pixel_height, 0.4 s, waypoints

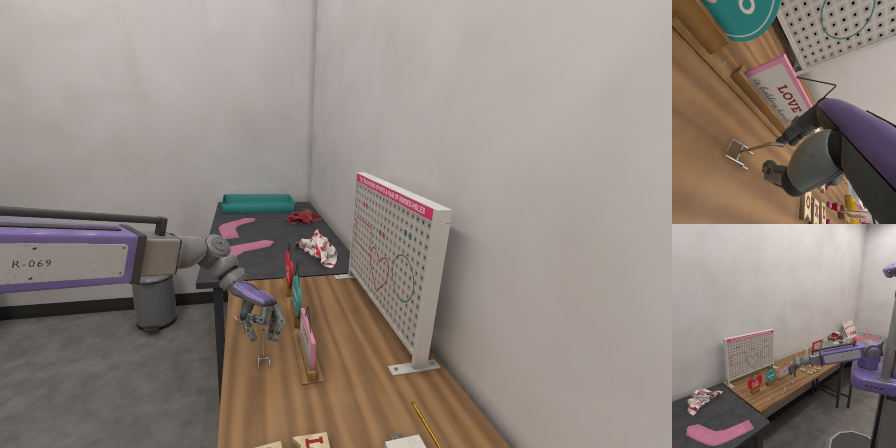R -152 489 674, 8 90 -42, 100 -5 8, 30, tips 22 31 122, 21 68 123, 4 83 123, -8 25 75, -17 29 66. Base. Camera 567, 2 29 96, 100 -6 0

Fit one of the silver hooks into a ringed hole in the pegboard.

R261345044501506501500t500501500i500499500m500501500r500500500l501500501 B500500500
